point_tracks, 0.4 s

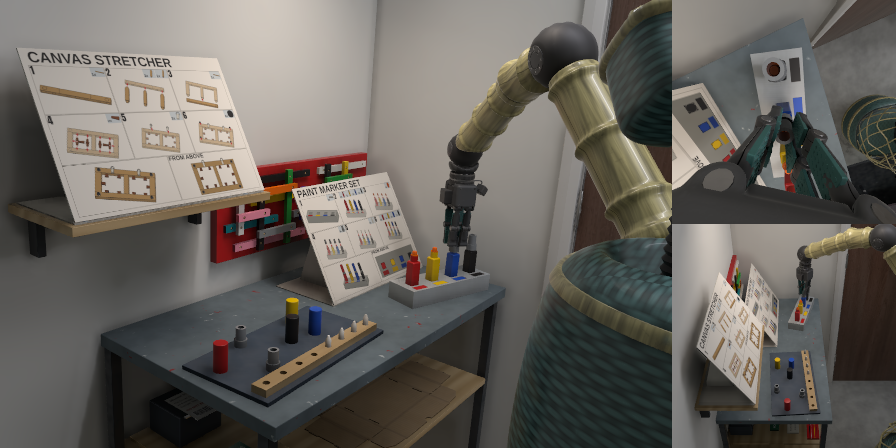R 310 37 1600, -6 97 25, 22 26 -94, 17. Base. Camera 1368, 5 -97 -25
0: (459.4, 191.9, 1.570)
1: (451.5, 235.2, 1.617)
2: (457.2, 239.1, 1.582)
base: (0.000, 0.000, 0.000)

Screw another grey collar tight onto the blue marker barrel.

0: (458.7, 191.5, 1.570)
1: (454.2, 236.0, 1.609)
2: (454.6, 237.9, 1.590)
